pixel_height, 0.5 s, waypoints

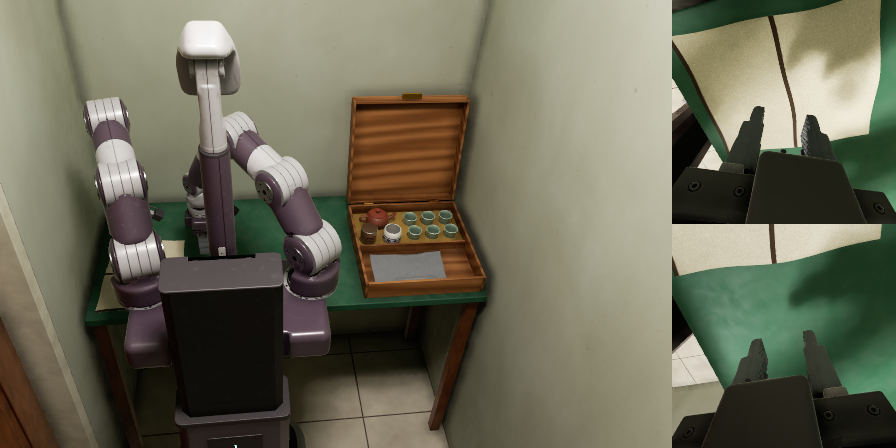R -300 1239 1297, 0 100 0, -13 1 99, 40. L -495 1241 1275, 1 100 0, 27 -1 96, 41. Base. Camera 1350, 4 66 75, 100 -6 0

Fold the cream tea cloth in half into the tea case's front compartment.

R172245107501501501500 L109247108500454500499 B500500500
